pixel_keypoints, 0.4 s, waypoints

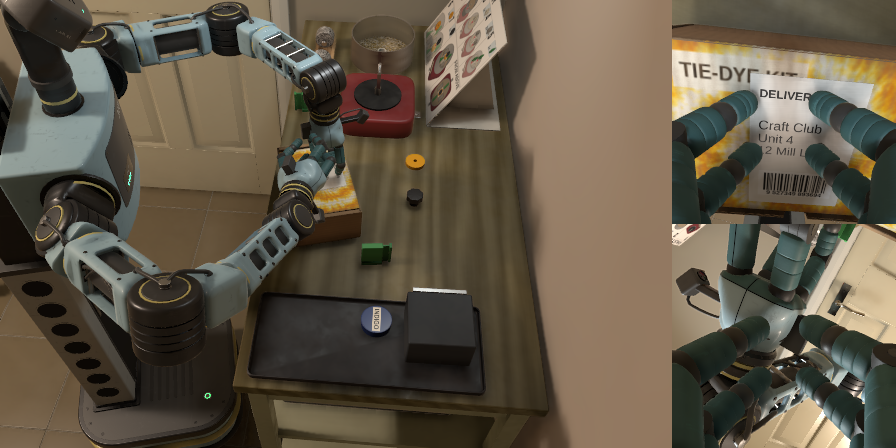R -51 -144 1177, 13 -66 74, -90 24 37, 16, tips 18 -16 131, 19 17 131, -19 16 131, -19 -16 131. L -19 -128 1307, 2 62 78, 28 75 -60, 29, tips 19 22 131, 19 -23 132, -19 -22 131, -19 22 131. Base. Camera 1040, 0 -63 -78

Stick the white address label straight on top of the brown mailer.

R486450462510376449493381453t500500500i500500500m500500499r500500500 L487347495492420497486400494t500500500i500501500m500500500r500500500 B500500500
